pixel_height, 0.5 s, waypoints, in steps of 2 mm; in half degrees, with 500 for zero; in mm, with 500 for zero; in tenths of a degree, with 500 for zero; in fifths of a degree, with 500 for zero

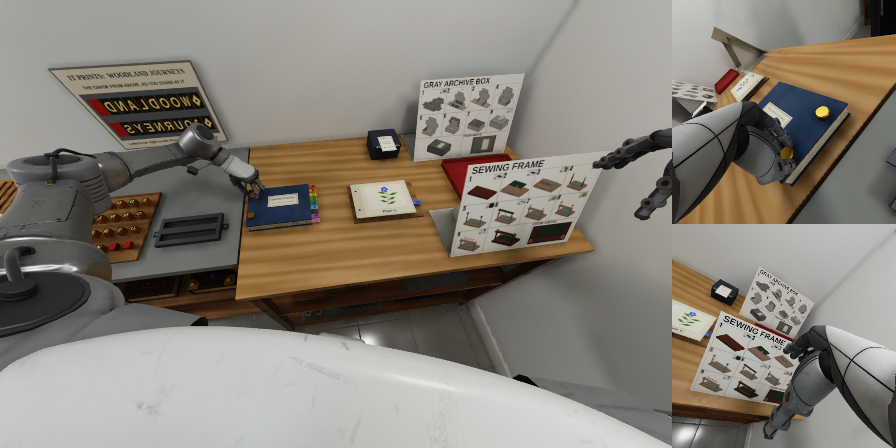R 528 311 282, 0 100 0, 16 0 99, 104, tips 9 -10 133, 25 112 135, 7 113 135, -11 113 131. L -309 633 534, -1 100 0, -98 -1 19, 13, tips 16 -36 133, 26 -67 135, 6 -65 134, -11 -47 60. Base. Head 9 57. Camera 1565, 0 84 54, 100 0 0

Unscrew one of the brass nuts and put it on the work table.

R621184627 L251194466500433498487t502475490i497512496m500508497r500501500 B500500500
